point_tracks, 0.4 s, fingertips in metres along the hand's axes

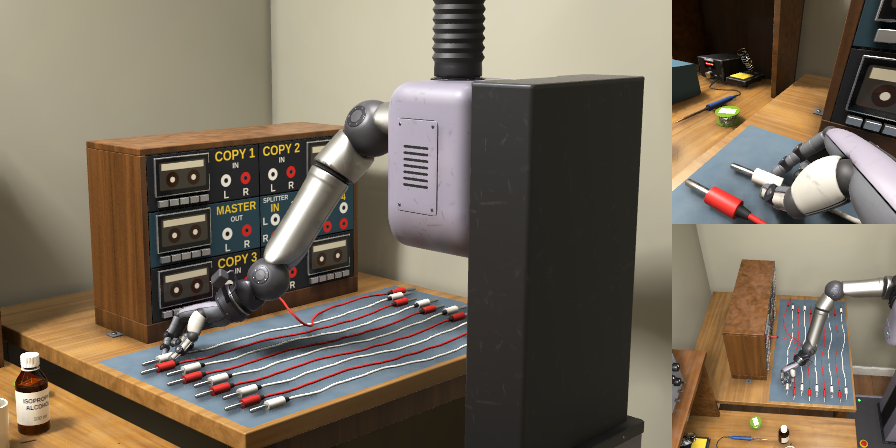R -269 210 1663, -49 81 -33, -70 -14 70, 3, tips 13 27 104, 14 49 105, 5 37 61, -8 34 54. Base. Camera 1334, 0 -98 -19
0: (207.8, 291.5, 1.703)
1: (172.7, 354.9, 1.655)
2: (164.4, 351.7, 1.671)
3 thumb: (0.013, 0.027, 0.104)
4 index: (0.014, 0.049, 0.105)
5 middle: (0.005, 0.037, 0.061)
6 ring: (-0.008, 0.034, 0.054)
base: (0.000, 0.000, 0.000)

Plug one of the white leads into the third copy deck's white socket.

0: (208.9, 280.5, 1.701)
1: (173.1, 343.4, 1.655)
2: (165.9, 340.7, 1.669)
3 thumb: (0.014, 0.035, 0.102)
4 index: (0.015, 0.043, 0.103)
5 middle: (0.005, 0.037, 0.057)
6 ring: (-0.008, 0.034, 0.051)
